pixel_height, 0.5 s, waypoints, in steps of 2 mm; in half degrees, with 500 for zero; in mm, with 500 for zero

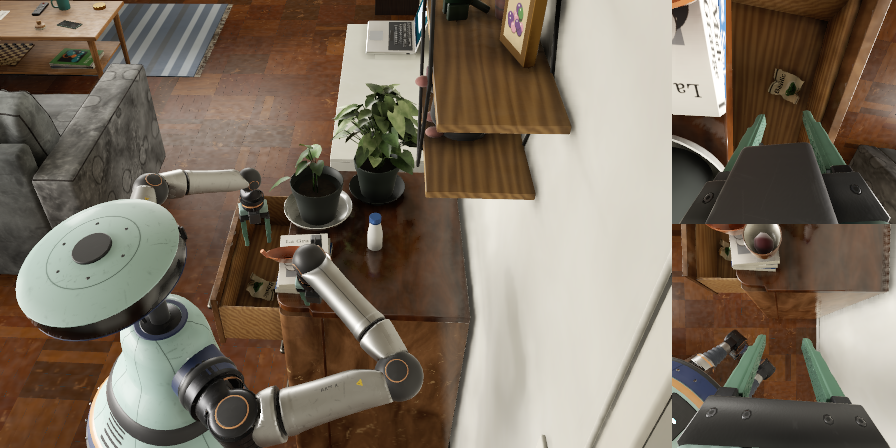R -63 1112 981, 6 93 35, 99 0 -16, 53. L -271 1325 1422, 0 100 -1, -98 0 -18, 55. Camera 2139, -2 67 75, 100 3 0

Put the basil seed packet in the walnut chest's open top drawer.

R321301513 L256230426499500500500
